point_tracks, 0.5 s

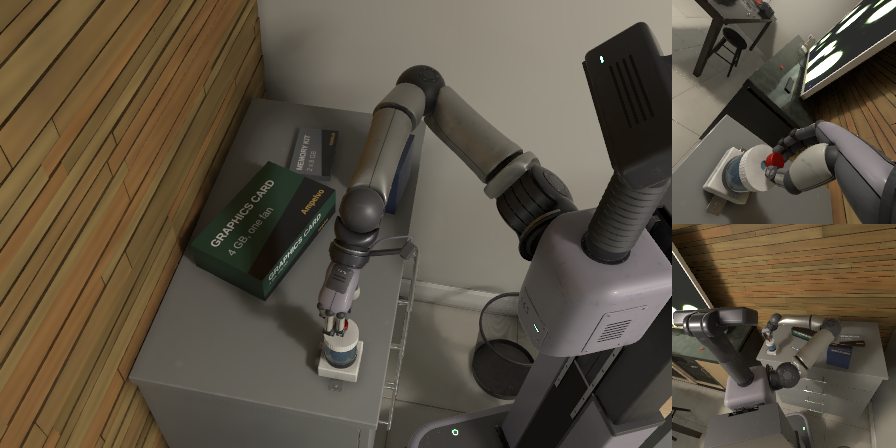R 9 163 1058, -1 65 76, -42 69 -59, 14, tips 13 26 104, 20 53 105, 5 53 105, -8 35 47. Base. Camera 1048, 1 -64 -76
0: (341.6, 279.3, 0.966)
1: (344.9, 313.5, 1.068)
2: (336.2, 329.7, 1.048)
3: (0.013, 0.026, 0.104)
4: (0.020, 0.053, 0.105)
5: (0.005, 0.053, 0.105)
6: (-0.008, 0.035, 0.047)
base: (0.000, 0.000, 0.000)

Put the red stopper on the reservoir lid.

0: (340.5, 282.0, 0.971)
1: (342.1, 319.0, 1.068)
2: (337.0, 328.5, 1.056)
3: (0.014, 0.042, 0.098)
4: (0.018, 0.044, 0.102)
5: (0.005, 0.045, 0.102)
